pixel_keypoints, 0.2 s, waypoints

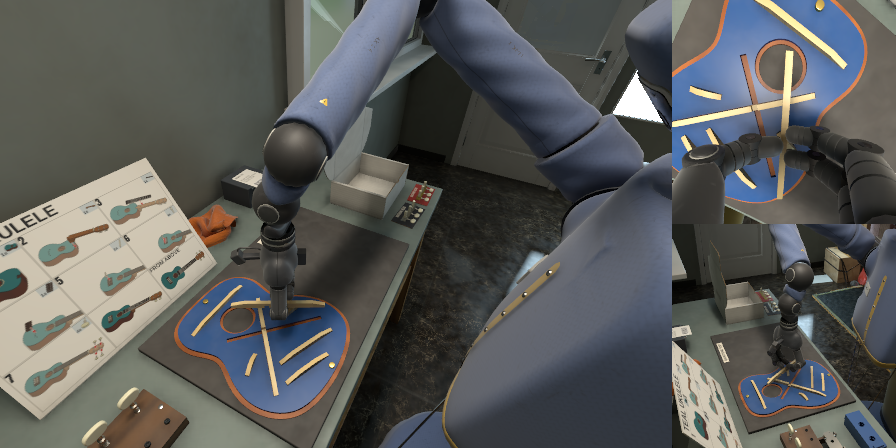R -116 166 695, -7 77 63, -7 -64 77, 1, tips 0 -13 159, 15 11 160, -15 11 160. Base. Camera 625, 6 -78 -62

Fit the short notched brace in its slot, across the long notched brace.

R441574473444636480443627472t500503499i500498499m500497499 B500500500
